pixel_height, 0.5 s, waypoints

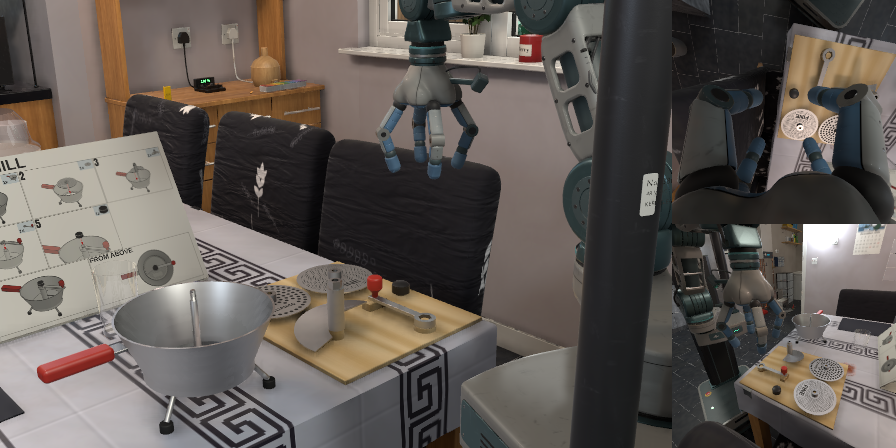R 144 303 1251, 1 100 0, -100 1 -9, 85, tips 0 -50 158, 54 0 158, 0 54 158, -54 0 158. Camera 550, -1 31 95, 100 3 0

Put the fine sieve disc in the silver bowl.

R354173218500515501468t500515499i485500499m500485499r515500499
